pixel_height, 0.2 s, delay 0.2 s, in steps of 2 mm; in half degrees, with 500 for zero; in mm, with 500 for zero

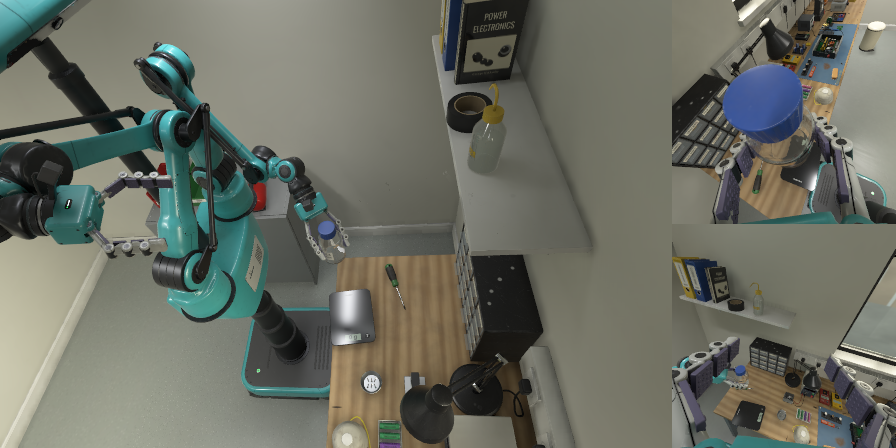R -345 431 376, 93 32 17, 16 7 -98, 116. L -150 898 580, 38 66 -65, -87 0 -50, 66. Camera 2245, -13 80 59, 99 16 0

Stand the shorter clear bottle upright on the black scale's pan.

R168210907500500500500 L332249667501502501489
